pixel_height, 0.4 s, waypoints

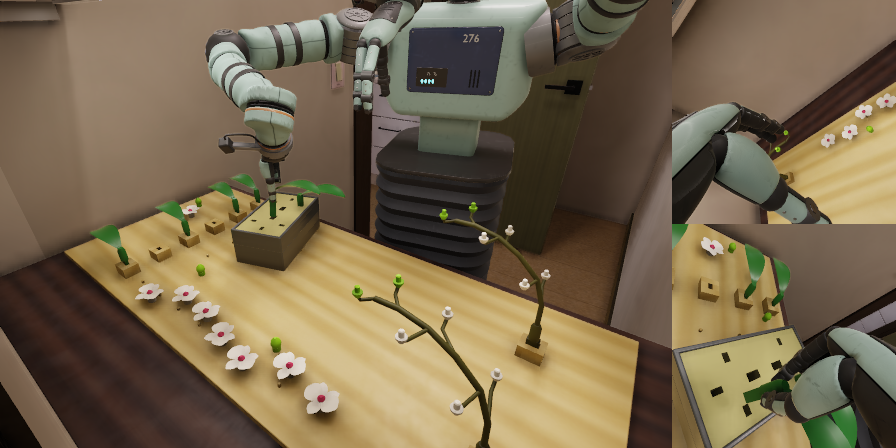R -135 312 681, -1 100 -8, -13 8 99, 2, tips 14 29 104, 14 49 105, 6 38 52. L 50 97 526, 0 100 0, 41 0 91, 81, tips 13 10 103, 18 -89 104, 3 -89 105. Base. Camera 474, -1 49 87, 100 3 0

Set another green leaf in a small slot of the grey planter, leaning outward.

R278198151509486496498t502511497i501491497m500500500 L374095377 B500500500
